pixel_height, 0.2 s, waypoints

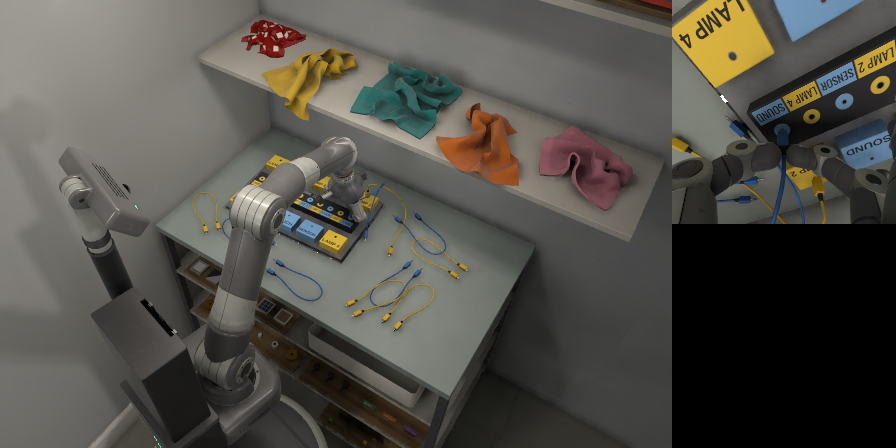R 57 1312 1239, 16 98 15, -47 -6 88, 3, tips 0 -15 158, 30 111 167, 0 12 160, -30 111 168. Base. Camera 1381, 0 74 67, 100 0 0

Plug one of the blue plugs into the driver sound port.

R351213055500500500497t500520487i500492505m500470478r500492504 B500500500
